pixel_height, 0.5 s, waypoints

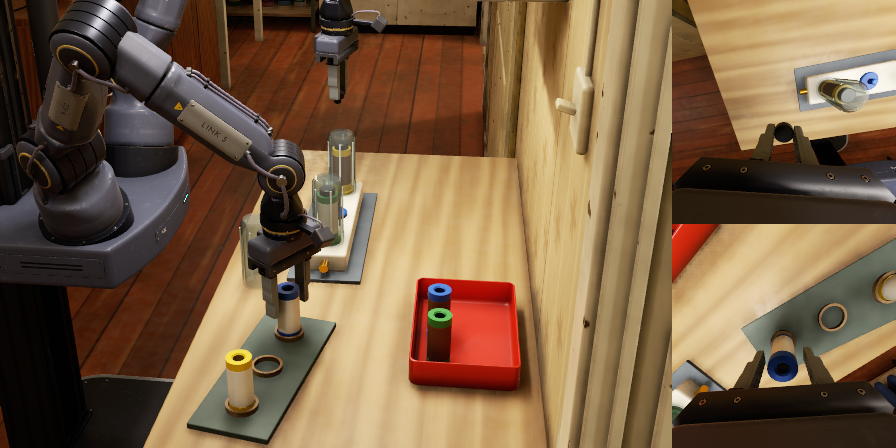R -85 767 1236, 0 100 0, -67 0 -74, 54. L -4 627 1811, 0 100 0, -38 0 -92, 26. Base. Camera 839, -1 46 89, 100 1 0

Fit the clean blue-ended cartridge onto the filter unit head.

R286300072500500500446 L337090212500500500474 B500500500
